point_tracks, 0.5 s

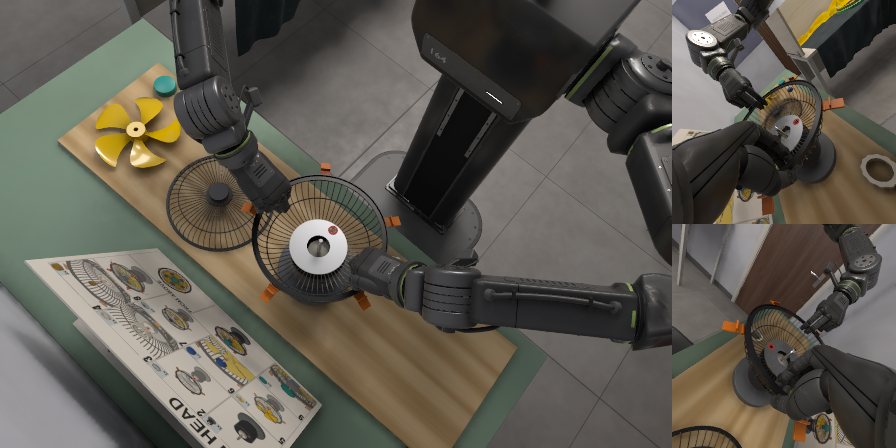R -104 -40 841, -8 38 92, 77 61 -18, 3, tips 13 31 104, 19 46 106, 6 47 105, -9 36 47, -18 35 43. L 55 84 805, -10 37 92, 78 61 -16, 4, tips 13 -33 104, 19 -49 105, 5 -49 105, -8 -35 47, -18 -35 43. Base. Camera 947, 10 -38 -92
0: (269.0, 163.0, 0.730)
1: (266.4, 194.5, 0.843)
2: (276.8, 202.8, 0.839)
3: (0.013, 0.031, 0.104)
4: (0.019, 0.046, 0.106)
5: (0.006, 0.047, 0.105)
6: (-0.009, 0.036, 0.047)
7: (-0.018, 0.035, 0.043)
10: (384.6, 252.3, 0.694)
11: (376.3, 281.6, 0.803)
12: (364.3, 272.0, 0.807)
13: (0.013, -0.033, 0.104)
14: (0.019, -0.049, 0.105)
15: (0.005, -0.049, 0.105)
16: (-0.008, -0.035, 0.047)
17: (-0.018, -0.035, 0.043)
base: (0.000, 0.000, 0.000)

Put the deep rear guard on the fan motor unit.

0: (269.7, 168.2, 0.738)
1: (267.3, 199.0, 0.851)
2: (276.3, 206.3, 0.847)
3: (0.015, 0.046, 0.099)
4: (0.017, 0.035, 0.101)
5: (0.005, 0.040, 0.102)
6: (-0.009, 0.035, 0.047)
10: (384.6, 256.5, 0.702)
11: (375.6, 284.3, 0.811)
12: (365.6, 276.5, 0.814)
13: (0.014, -0.044, 0.099)
14: (0.018, -0.042, 0.102)
15: (0.005, -0.042, 0.101)
16: (-0.008, -0.034, 0.048)
